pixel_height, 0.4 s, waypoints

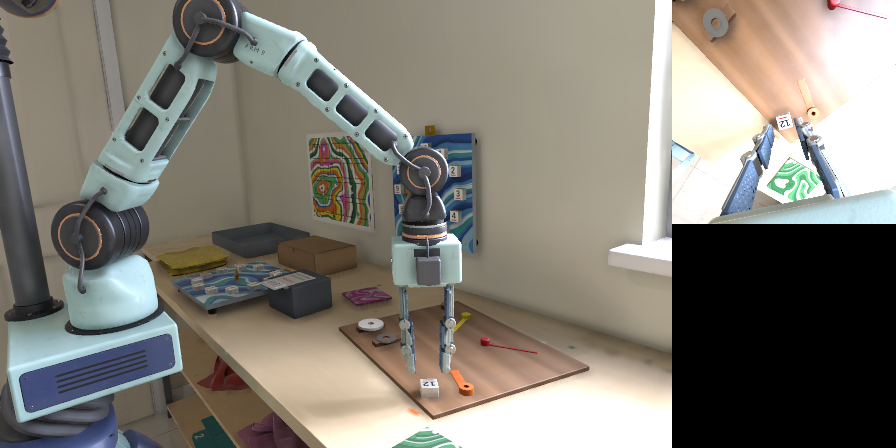R 116 335 662, 0 100 0, 100 0 -8, 37. Base. Camera 404, -1 18 98, 100 7 0

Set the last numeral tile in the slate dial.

R428374039 B500500500
